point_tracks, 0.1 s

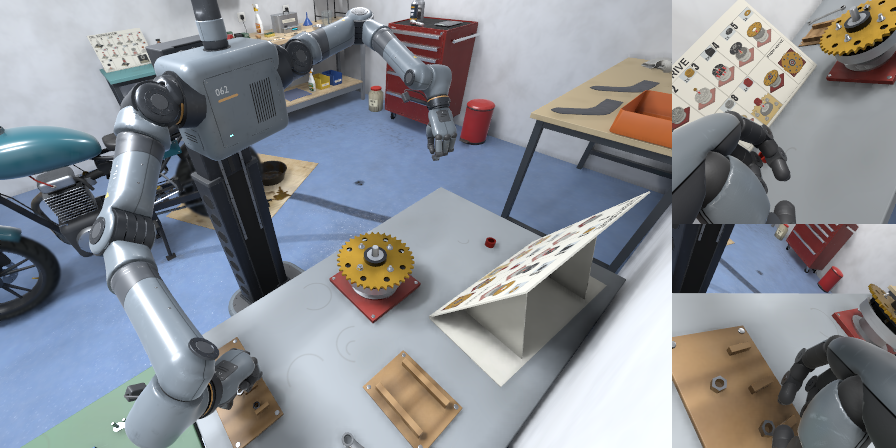R -192 323 619, 6 75 66, 40 -63 67, 8, tips 17 29 107, 25 63 109, 6 43 75, -13 40 67. L 301 -207 953, 5 75 66, -18 -64 75, 8, tips 17 -29 108, 25 -63 109, 6 -44 75, -13 -40 67. Base. Camera 668, -6 -75 -66
0: (220.4, 357.4, 0.540)
1: (234.4, 392.2, 0.610)
2: (242.8, 378.5, 0.629)
3: (0.017, 0.029, 0.107)
4: (0.025, 0.063, 0.109)
5: (0.006, 0.043, 0.075)
6: (-0.013, 0.040, 0.067)
10: (440.0, 117.0, 0.874)
11: (431.5, 153.1, 0.963)
12: (435.2, 157.4, 0.943)
13: (0.017, -0.029, 0.108)
14: (0.025, -0.063, 0.109)
15: (0.006, -0.044, 0.075)
16: (-0.013, -0.040, 0.067)
base: (0.000, 0.000, 0.000)

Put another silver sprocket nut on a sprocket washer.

0: (221.9, 359.2, 0.546)
1: (235.4, 394.1, 0.615)
2: (243.8, 380.5, 0.634)
4: (0.026, 0.063, 0.109)
5: (0.006, 0.043, 0.074)
10: (440.0, 116.9, 0.874)
11: (431.4, 153.1, 0.963)
12: (435.1, 157.4, 0.943)
14: (0.025, -0.064, 0.109)
15: (0.006, -0.044, 0.074)
16: (-0.013, -0.040, 0.066)
